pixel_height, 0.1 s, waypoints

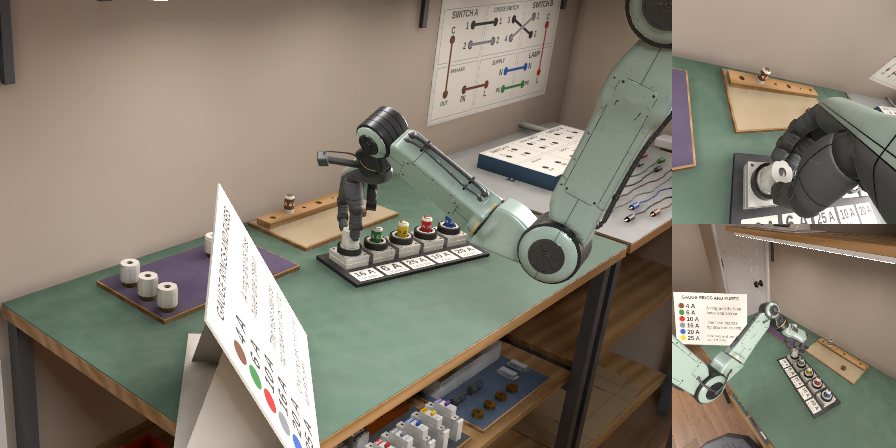R 80 639 1532, -1 100 0, -8 0 100, 23, tips 14 35 148, 32 75 149, 8 78 150, -14 52 67. Base. Camera 723, 3 38 92, 100 -8 0

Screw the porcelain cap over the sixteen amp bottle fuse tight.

R351226084500521499485t509526492i497491497m499486495r500500500 B500500500
